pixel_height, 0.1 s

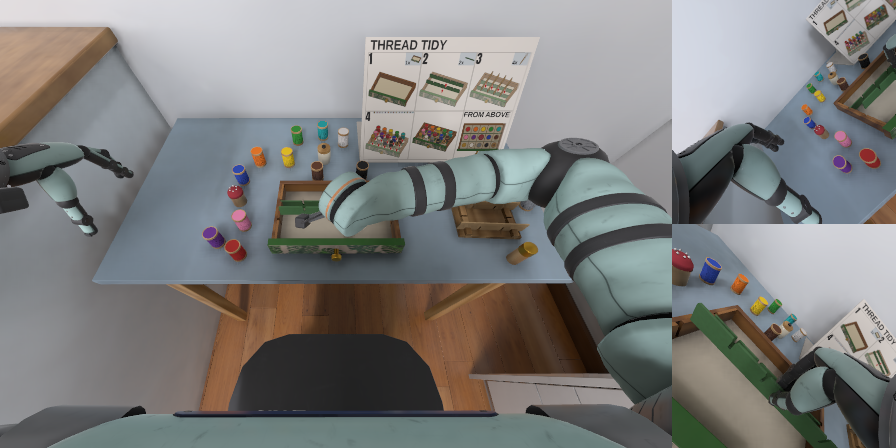R 10 452 311, 0 100 7, 0 -7 100, 0, tips 13 33 105, 17 44 106, 4 45 106. L -321 275 207, 0 100 0, 0 0 -100, 81, tips 13 10 103, 18 -89 104, 3 -89 105. Base. Head 0 52. Camera 532, 0 86 52, 100 0 0

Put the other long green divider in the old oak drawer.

R335210075500500501500t501508497i500494498m500498499 L107197258500500500500
